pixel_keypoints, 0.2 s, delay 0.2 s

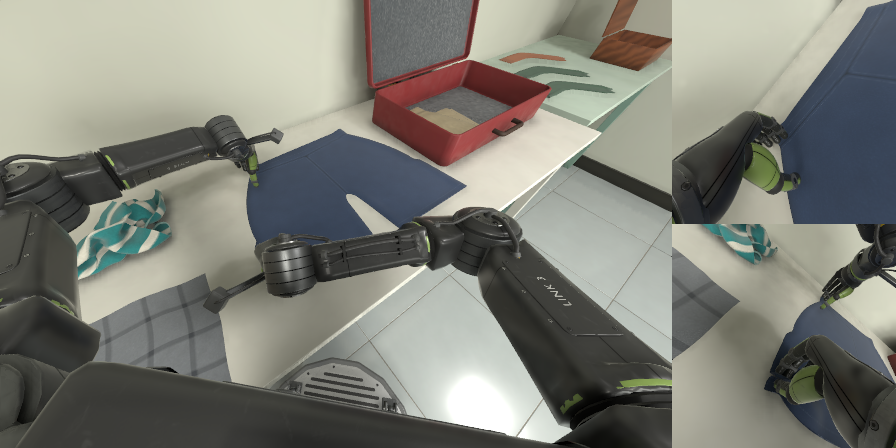R -131 115 523, -1 62 78, -51 -68 53, 6, tips 15 38 124, 21 59 125, 4 59 125, -13 54 122, -27 56 109. L -241 -147 710, -1 60 80, 26 77 -58, 57, tips 14 -11 124, 21 -82 126, 4 -83 125, -13 -83 122, -28 -85 110. Base. Head 9 52. Camera 498, 0 -62 -78

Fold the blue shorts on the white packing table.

R428533503443587498438569505t500499501i500499500m500500500r500499500l500499500 L406378497418445494418416502t500500500i500500500m500500500r500500500l500500500 B500500500
